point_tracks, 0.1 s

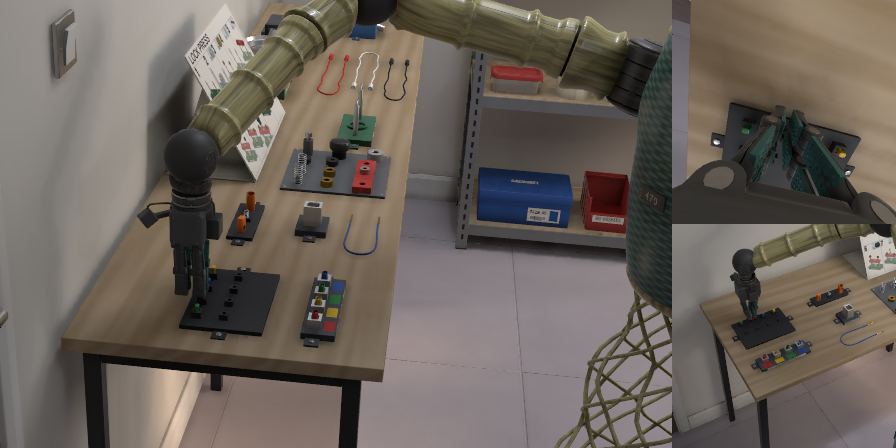R -241 99 1870, -5 89 44, 11 -44 89, 8. Base. Camera 962, 5 -90 -44
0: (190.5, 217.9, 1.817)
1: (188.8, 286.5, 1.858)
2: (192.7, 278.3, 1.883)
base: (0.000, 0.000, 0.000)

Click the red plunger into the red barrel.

0: (190.4, 218.4, 1.817)
1: (188.9, 286.5, 1.859)
2: (192.4, 279.1, 1.882)
